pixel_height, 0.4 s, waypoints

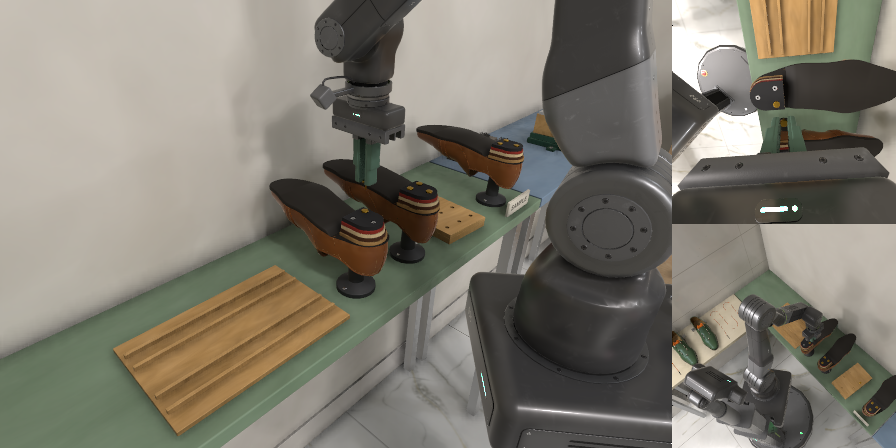R 48 311 689, 0 100 0, -70 0 71, 10. Camera 519, 0 50 86, 100 0 0

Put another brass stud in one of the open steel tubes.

R353198184499500501490
